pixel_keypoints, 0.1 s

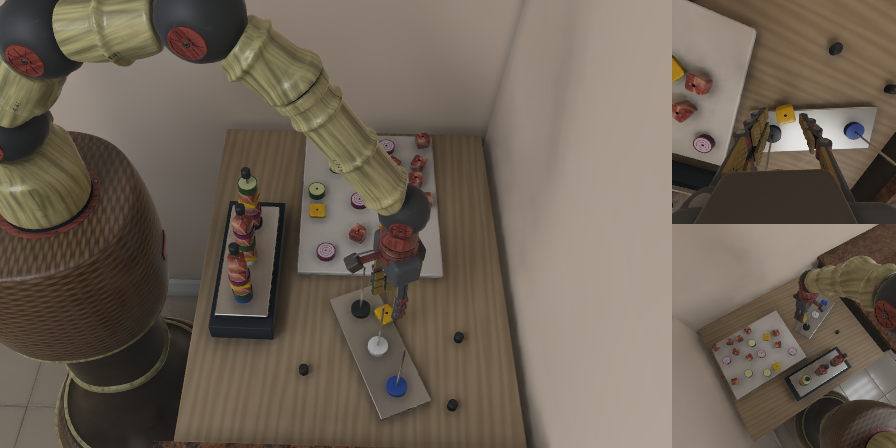R 103 141 1215, -1 58 81, 36 76 -54, 50. Base. Camera 1138, 1 -58 -81

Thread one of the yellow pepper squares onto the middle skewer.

R558564507 B500500500
